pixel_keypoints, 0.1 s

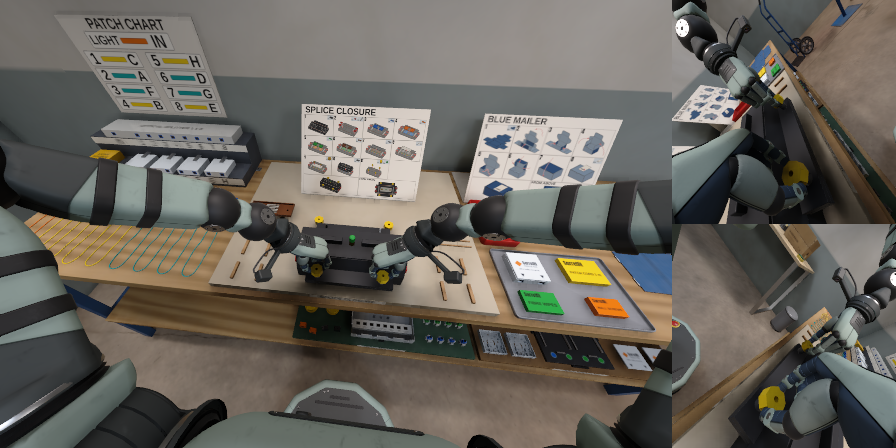R 111 121 532, -1 66 75, -100 -1 0, 13, tips 13 21 104, 13 56 105, 6 37 53, -9 35 48. L -48 108 545, 0 66 75, -98 13 -12, 12, tips 13 -23 104, 13 -58 105, 6 -38 53, -8 -35 48. Base. Head 6 49. Camera 584, 0 -66 -75

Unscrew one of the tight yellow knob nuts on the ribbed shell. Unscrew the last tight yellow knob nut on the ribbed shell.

R554532503549573507542577497t500514496i502484495m500501500r500501499 L476519498476567496482560503t501487497i502514496m500500500r500499499 B500500500
